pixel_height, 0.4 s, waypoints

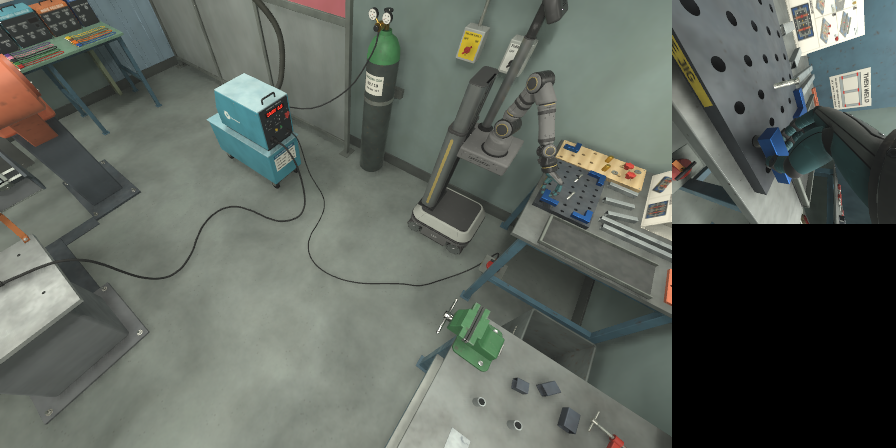R 1038 1093 916, -21 90 -37, 83 -4 -55, 18, tips 13 22 104, 17 53 106, 2 53 106. Base. Camera 1325, -1 83 56, 100 2 0

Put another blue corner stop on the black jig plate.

R545194222500500500485t503531487i500480492m501488495 B500500500
